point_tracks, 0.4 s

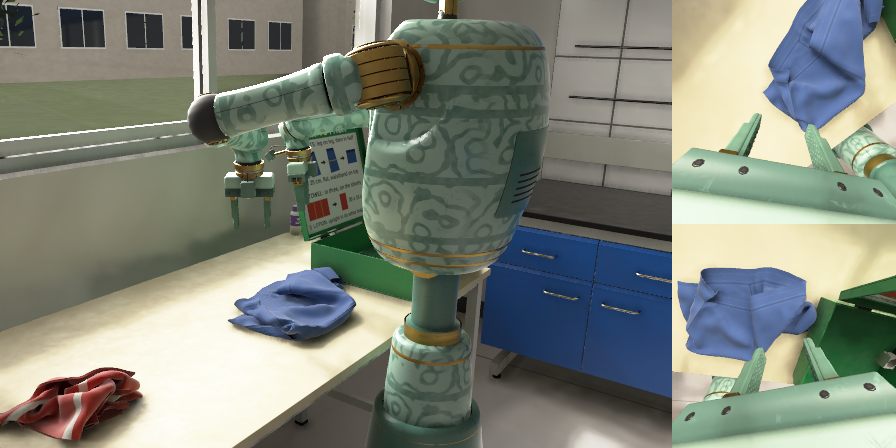R -89 -56 1779, 7 95 30, 14 -31 94, 53. L -201 -2 1560, 0 94 35, 100 0 0, 61. Base. Camera 684, 3 -96 -27
0: (298.4, 159.1, 1.742)
1: (299.7, 206.1, 1.745)
2: (304.8, 198.5, 1.813)
10: (248.6, 173.8, 1.519)
11: (267.8, 222.4, 1.560)
12: (233.7, 222.2, 1.561)
base: (0.000, 0.000, 0.000)

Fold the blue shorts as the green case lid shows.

0: (296.9, 156.8, 1.757)
1: (293.9, 203.4, 1.761)
2: (306.6, 196.6, 1.823)
10: (249.8, 171.5, 1.530)
11: (269.2, 219.2, 1.577)
12: (233.3, 220.7, 1.564)
